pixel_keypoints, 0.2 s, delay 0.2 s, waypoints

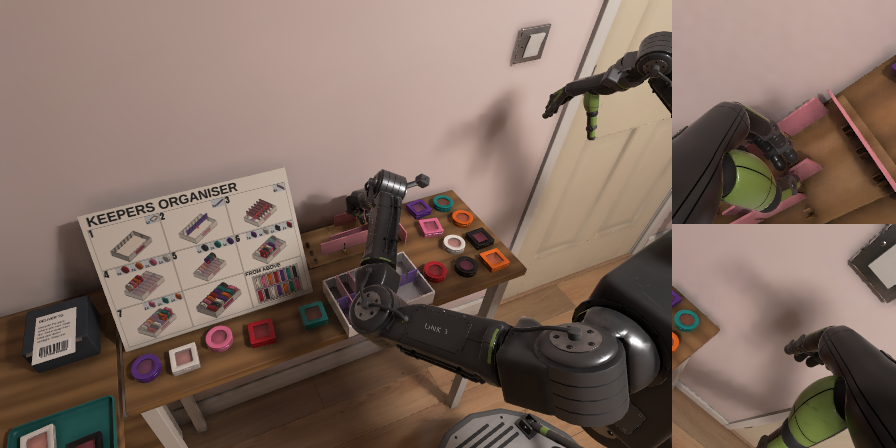R 544 -234 1032, 1 73 69, -54 -58 62, 96, tips 15 -12 123, 21 106 124, 4 106 125, -13 107 122, -28 104 102. L 83 -5 1147, 0 73 68, 41 63 -67, 8, tips 15 -35 124, 23 -59 125, 6 -59 125, -10 -40 66, -22 -39 60. Base. Camera 1621, -1 -73 -69

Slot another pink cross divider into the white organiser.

R750276499752366500710334500 L533447506533505506528495506t500501500i500500500m500500500r500500499l500500500 B500499500
